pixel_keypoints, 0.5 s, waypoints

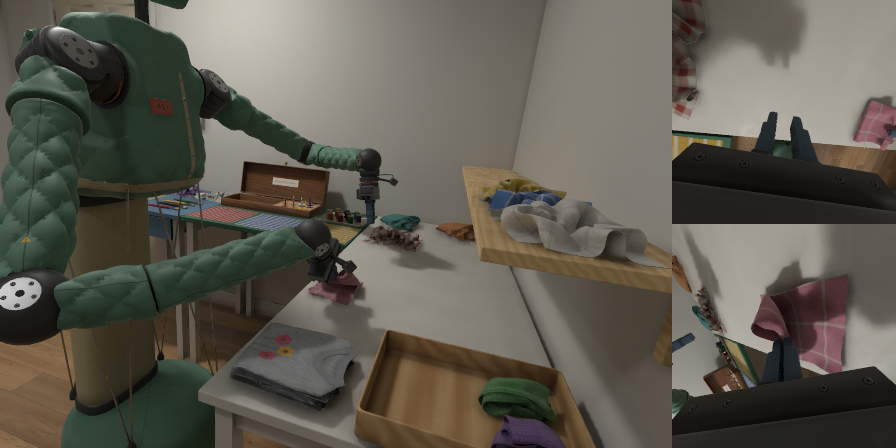R -7 141 982, 23 52 82, -32 84 -44, 3. L 123 -12 1259, 4 100 7, -33 8 -94, 20. Base. Camera 1213, 8 -96 -25

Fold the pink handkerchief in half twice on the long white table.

R485547499498572498496579502 L532443500 B500500500
